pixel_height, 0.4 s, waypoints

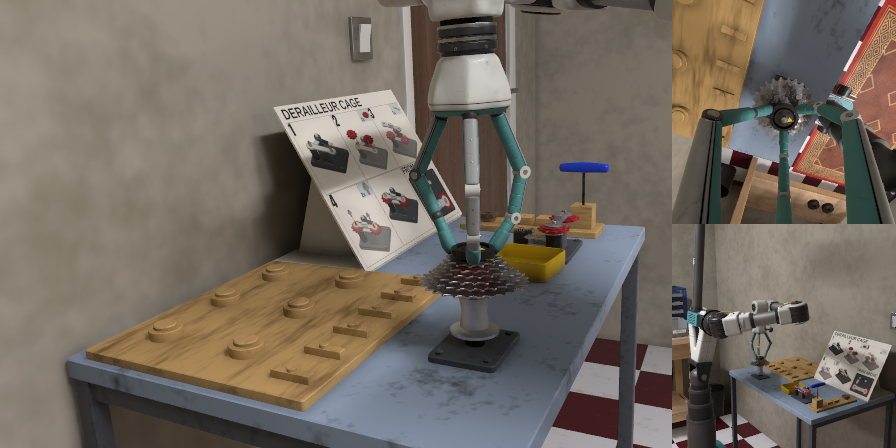R 134 201 698, 0 100 0, 77 0 -64, 40, tips 0 -26 199, 23 13 199, -23 13 199. Camera 322, -2 23 97, 100 7 0

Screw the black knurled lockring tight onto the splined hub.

R471245122500613500485t500518495i477487491m523484491
